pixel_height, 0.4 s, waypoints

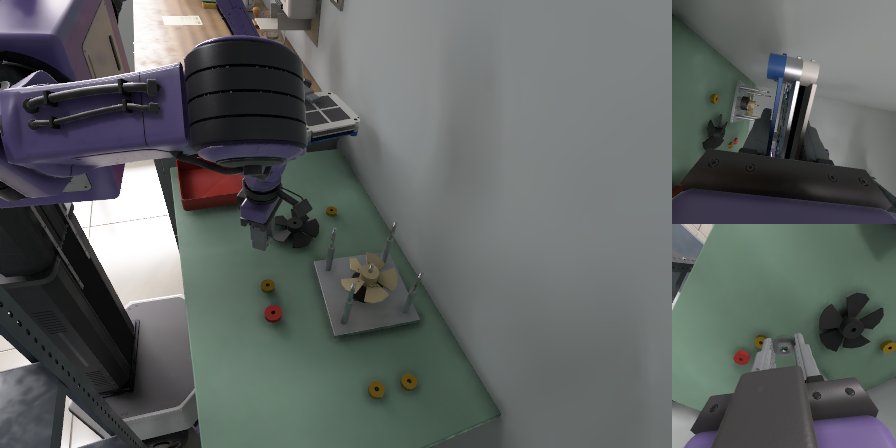R -79 599 525, 0 100 0, 26 0 97, 30. L 1 493 898, 66 1 -75, 1 -100 0, 36. Base. Camera 696, 9 71 69, 99 -13 0

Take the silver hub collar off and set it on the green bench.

R255257019500500501490 L312106204499500500464 B500500500
